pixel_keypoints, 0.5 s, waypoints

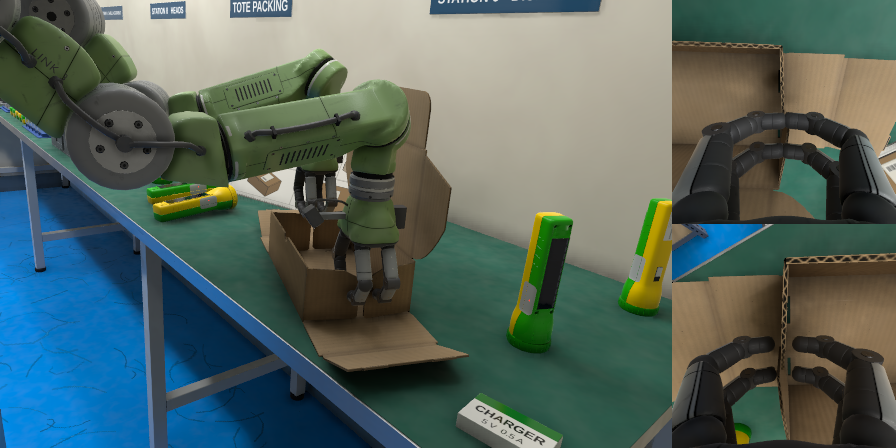R 35 104 724, -7 95 30, -30 -31 90, 16, tips 19 -16 130, 18 16 130, -18 16 129, -18 -16 129. L -43 -13 954, -6 95 31, -31 -32 90, 0, tips 19 6 129, 18 -4 128, -18 -6 129, -18 5 128. Base. Camera 355, 7 -95 -31

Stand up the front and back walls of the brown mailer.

R531489505526614513520603496t500507501i500491501m500492501r500508501 L479399502474491501477495501t500487491i500519486m500521485r500479486 B499500500
